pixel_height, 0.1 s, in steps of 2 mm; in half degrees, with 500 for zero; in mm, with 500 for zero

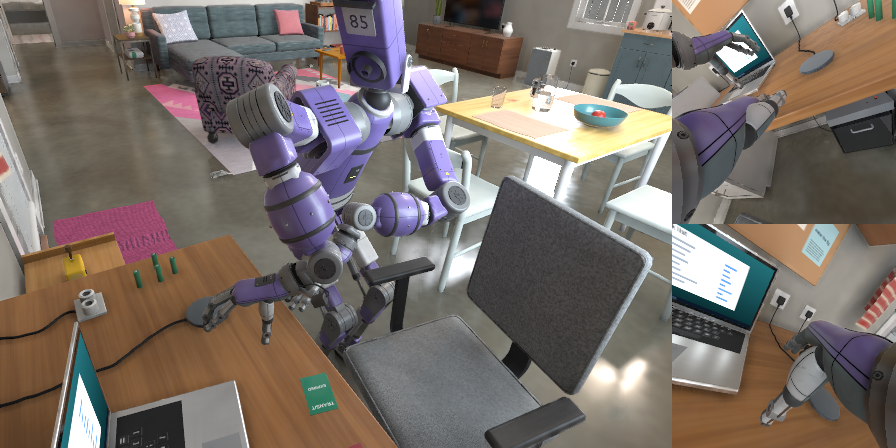R -175 626 606, -38 91 -17, -92 -39 -5, 96, tips 15 -11 123, 21 103 125, 4 106 125, -13 107 121. L -29 718 828, -13 99 -11, 61 16 78, 30, tips 55 -104 75, 27 -143 97, 4 -153 102, -18 -145 97. Camera 1472, 1 52 85, 100 -3 0

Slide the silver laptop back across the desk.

R244317433498500507500t500499500i500502499m500499501r500499500 L316293377500500500501t500500500i500500500m500500501r500500500
